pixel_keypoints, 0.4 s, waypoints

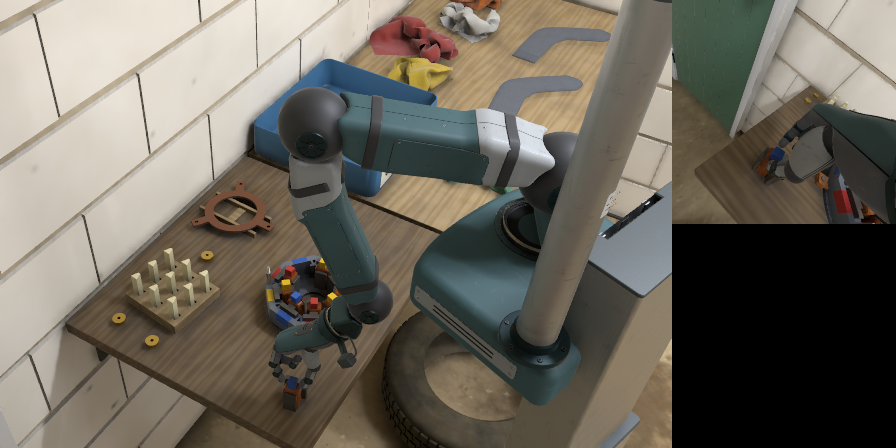R -78 278 1368, -10 83 55, -95 -24 19, 14, tips 15 27 124, 15 67 125, 7 44 74. Base. Camera 1214, 5 -73 -68

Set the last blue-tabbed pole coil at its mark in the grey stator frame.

R461654501464734501449727500t500504500i500496500m500500500 B500500500
